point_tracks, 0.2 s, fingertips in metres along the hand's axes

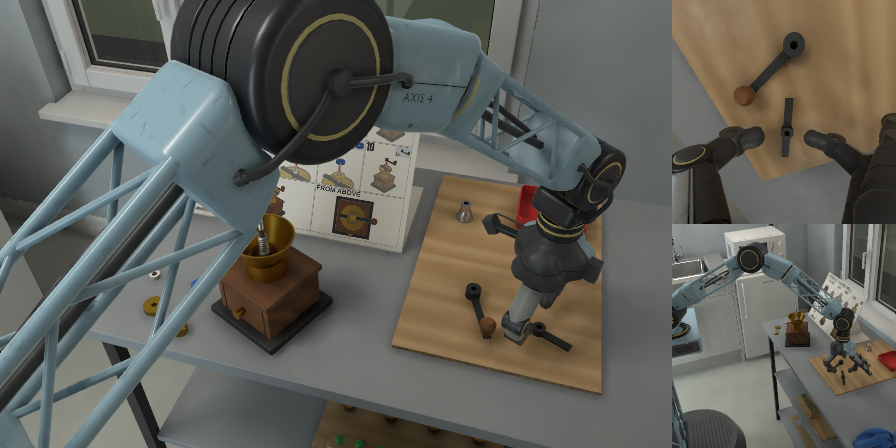R 295 138 934, 3 75 66, 66 -51 55, 49, tips 0 -36 161, 30 123 158, 0 36 163, -30 122 159. Base. Camera 769, -3 -75 -66
0: (549.3, 258.3, 0.855)
1: (521.9, 329.7, 0.915)
2: (544.2, 302.1, 0.953)
3 thumb: (0.000, -0.036, 0.161)
4 index: (0.030, 0.123, 0.158)
5 middle: (0.000, 0.036, 0.163)
6 ring: (-0.030, 0.122, 0.159)
base: (0.000, 0.000, 0.000)

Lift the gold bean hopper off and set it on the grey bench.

0: (525.9, 243.2, 0.844)
1: (496.6, 320.3, 0.899)
2: (526.2, 285.8, 0.947)
3 thumb: (0.000, -0.049, 0.176)
4 index: (0.030, 0.124, 0.157)
5 middle: (0.000, 0.043, 0.176)
6 ring: (-0.030, 0.124, 0.157)
